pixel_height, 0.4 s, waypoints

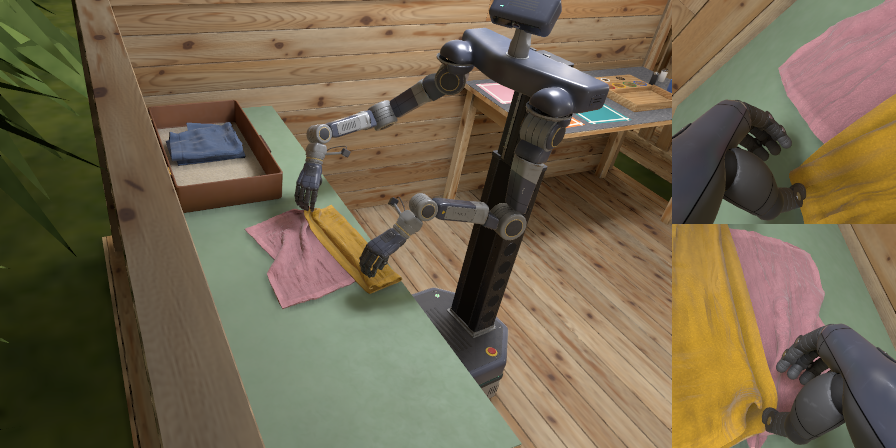R 12 1089 1656, 1 100 0, -19 0 -98, 40, tips 15 19 124, 21 74 125, 4 75 125, -12 75 121, -28 77 109. L 205 1092 1337, -9 99 -6, 87 11 48, 40, tips 15 -19 124, 21 -75 125, 4 -75 125, -12 -75 122, -28 -77 109. Base. Camera 1165, 5 58 82, 100 -9 0

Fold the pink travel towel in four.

R307207077500555500499t500499500i500500500m500500500r500500500l500500500 L357268078504504493499t500501500i500500500m500500500r500500500l500501500 B500500500
